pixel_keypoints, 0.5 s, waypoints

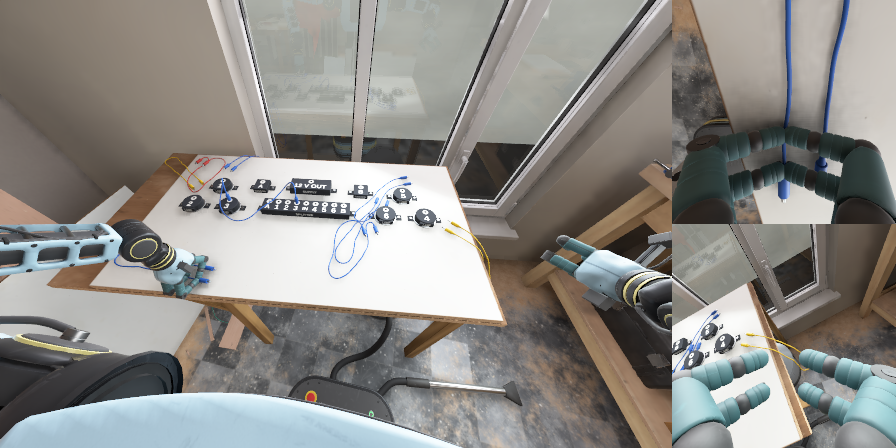R 471 68 463, 16 -19 97, 85 52 -4, 25, tips 19 -21 109, 19 21 109, -19 21 109, -19 -21 109. L -393 157 624, 2 56 83, 22 -81 55, 0, tips 19 6 108, 19 -6 107, -19 -6 105, -19 6 105. Base. Head 12 50. Camera 589, 0 -64 -77

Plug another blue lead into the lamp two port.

R787585501716540501733554501t500500500i500500499m500500499r500500499 L329552484359575487355585486t500488491i500515486m500513489r500487490 B500500500
